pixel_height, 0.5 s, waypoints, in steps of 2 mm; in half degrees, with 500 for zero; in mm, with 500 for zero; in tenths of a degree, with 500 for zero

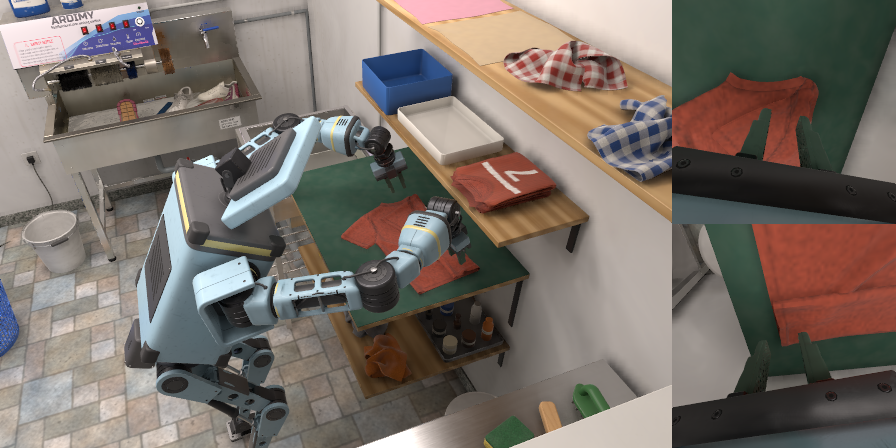R 296 1115 1185, 28 95 16, -49 0 87, 34. L 154 1120 1546, 33 94 8, 93 -34 14, 30. Base. Camera 2092, -3 64 77, 100 5 0

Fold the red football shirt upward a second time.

R440255504484463515500 L373188497502538522503 B500500500
